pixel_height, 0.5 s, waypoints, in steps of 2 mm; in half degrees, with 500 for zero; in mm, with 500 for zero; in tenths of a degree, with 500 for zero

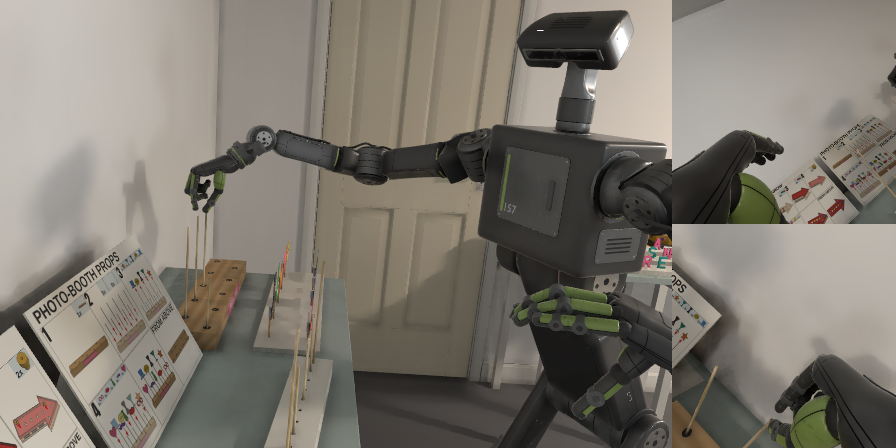R -301 324 1368, -19 97 -18, -93 -23 -27, 1, tips 15 32 124, 16 55 126, 6 40 93, -10 40 66, -22 38 59. L 246 264 551, -74 62 28, 58 79 -21, 96, tips 15 12 123, 21 -106 124, 4 -106 125, -13 -107 122, -28 -104 102. Base. Camera 1371, 2 24 97, 100 -8 0

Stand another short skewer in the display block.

R202206525500500499501t500500500m500501512r500500500l500500500 L553358554501500500500 B500501500
